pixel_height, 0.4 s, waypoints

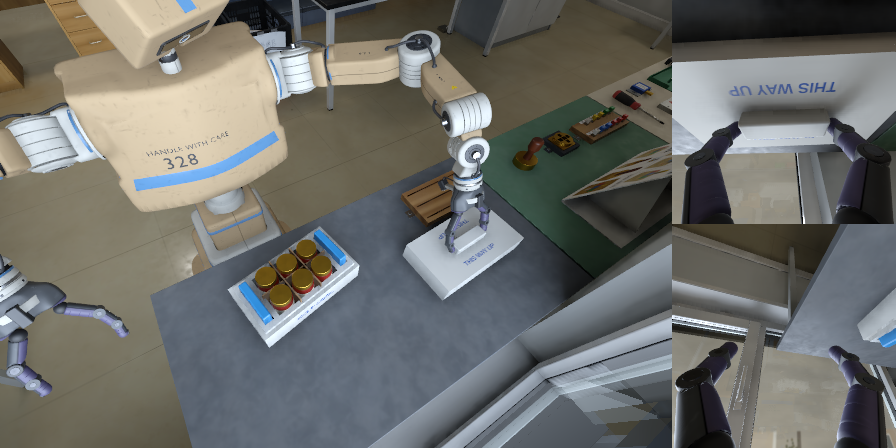R -404 567 125, 41 82 -40, 70 0 72, 108, tips 0 -63 146, 0 62 147. L 341 669 435, 24 90 -35, 83 0 55, 95, tips 0 56 146, 0 -55 147. Base. Camera 741, 2 82 57, 100 -2 0

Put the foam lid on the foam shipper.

R083356175500500500501t500500500i500501500 L469230097500500500480t500481500i500529498 B500500500
